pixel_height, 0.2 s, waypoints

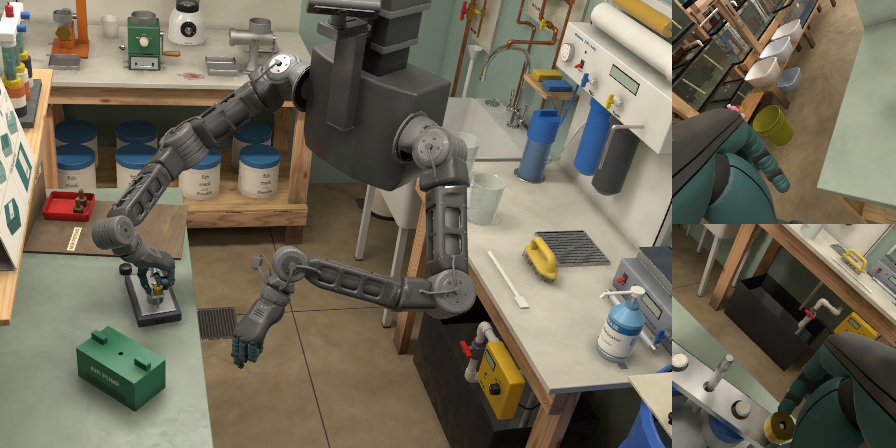R -300 1238 1545, 0 100 1, 89 0 46, 15, tips 15 26 124, 15 68 125, 7 44 74, -10 40 66. L -51 1154 1233, 0 100 -1, 54 1 84, 16, tips 15 -25 124, 15 -69 126, 7 -43 74, -10 -40 66. Base. Camera 1342, 6 54 84, 99 -12 0

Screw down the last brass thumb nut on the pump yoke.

R156286104500501500492t501506500i500495500m500500500r500500500 L246356188500500500499t500500500i500500500m499500500r500500500 B500500500
